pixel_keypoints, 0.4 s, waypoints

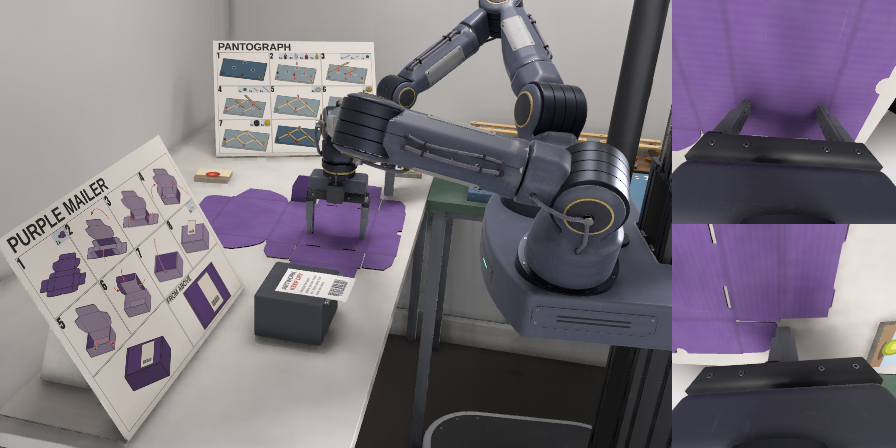R 119 -77 1734, -5 91 41, 8 -41 91, 0. L 1 12 1549, -4 90 42, 98 11 -14, 95. Base. Camera 677, 4 -91 -42

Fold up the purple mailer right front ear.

R559382500554459500554454500 L503435503530522502471512503 B500500500
